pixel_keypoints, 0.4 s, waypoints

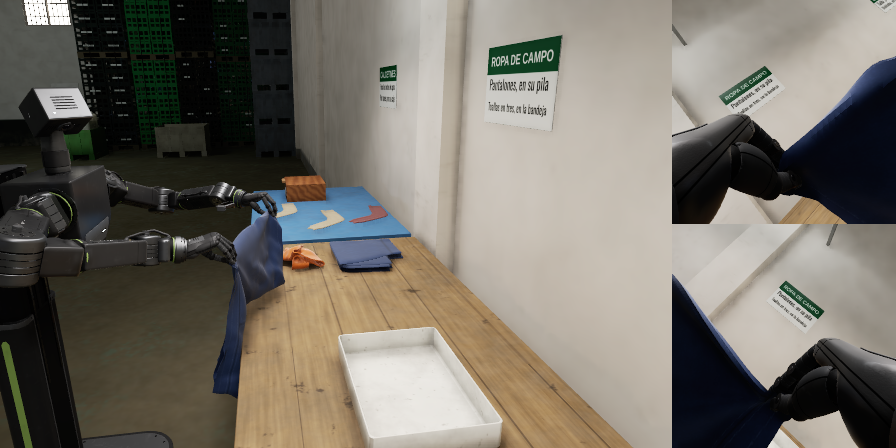R -266 87 1189, 66 59 47, 64 -77 7, 0, tips 11 33 105, 19 41 105, 4 44 106, -11 38 103, -23 40 92. L -216 -32 1601, 69 72 0, -67 64 39, 0, tips 14 -30 105, 18 -42 105, 4 -42 106, -10 -39 102, -23 -40 91. Base. Camera 1470, -1 -96 -28

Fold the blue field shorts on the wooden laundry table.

R356508500391555500397545500t506534481i496480489m500489494r500500500l500500500 L411446500434487500438481500t504465481i497521490m500510494r500500500l500500500 B604500501
